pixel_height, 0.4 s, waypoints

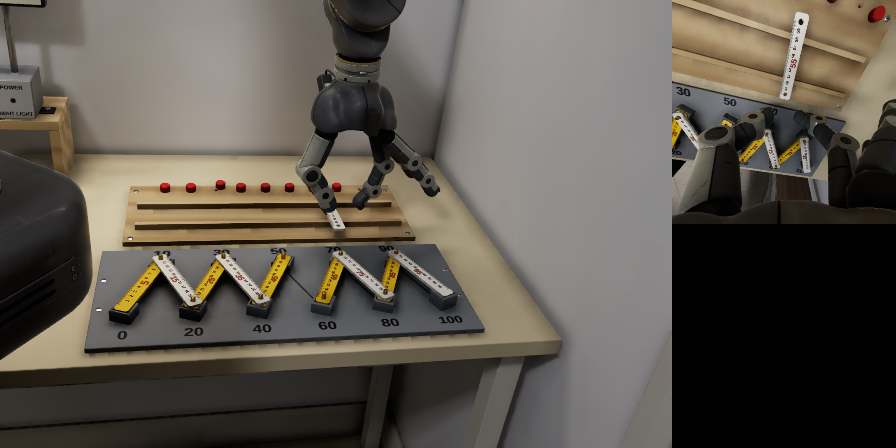R 58 447 848, 2 100 0, 92 -2 39, 26, tips 0 -26 176, 30 124 157, 0 24 178, -30 124 157. Camera 520, 5 50 86, 100 -10 0

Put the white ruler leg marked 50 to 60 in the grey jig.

R333184058501516500499t500500500i500499500m500499500r500501500
